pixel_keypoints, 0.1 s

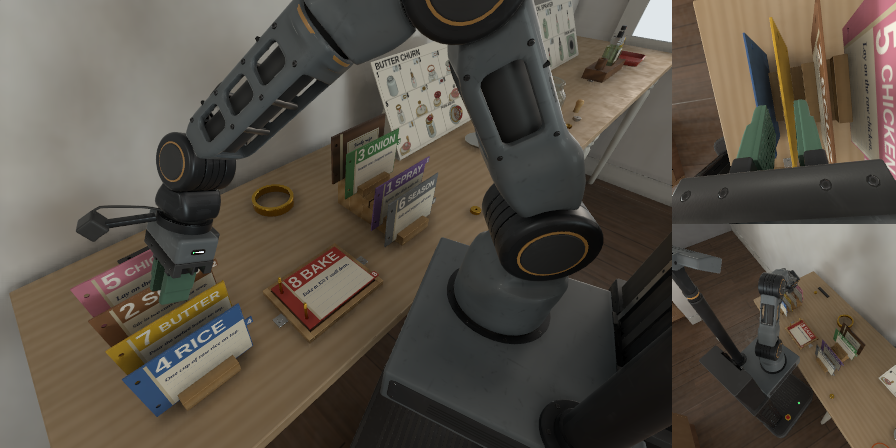R -236 90 493, -33 89 32, -68 -46 56, 22. Base. Camera 1445, -1 -74 -67

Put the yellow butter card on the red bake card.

R344489488333613492321588490 B500500500
